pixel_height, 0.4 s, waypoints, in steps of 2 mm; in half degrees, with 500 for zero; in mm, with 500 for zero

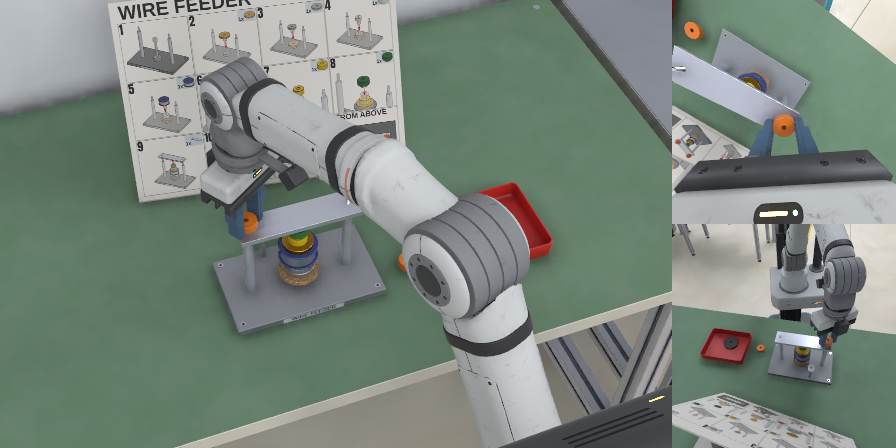R -97 1087 928, 0 100 0, -57 0 -82, 29. Camera 2099, 1 76 65, 100 -2 0

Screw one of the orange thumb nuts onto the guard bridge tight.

R245219506500389500515
